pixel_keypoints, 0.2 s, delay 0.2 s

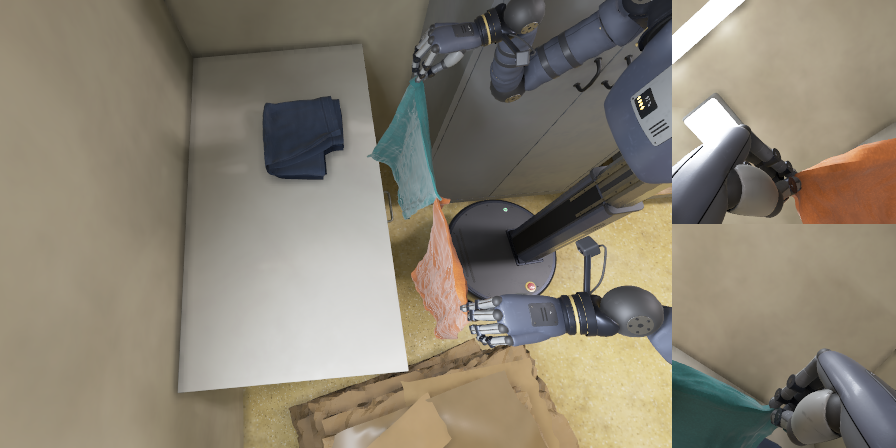R 188 -330 836, -47 39 79, -87 -7 -49, 0, tips 14 38 124, 22 50 126, 3 48 125, -13 47 122, -28 49 109. L 241 155 662, -49 28 83, 87 10 48, 0, tips 23 -44 123, 23 -56 127, 6 -42 121, -12 -47 122, -28 -49 109. Base. Camera 2025, -2 -33 -94

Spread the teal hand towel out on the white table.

R622213500587279502579274498t507542475i496474487m502488493r500501500l500501500 L698620499639630499631630499t499464477i496532484m499503498r500500500l500499500 B500500500
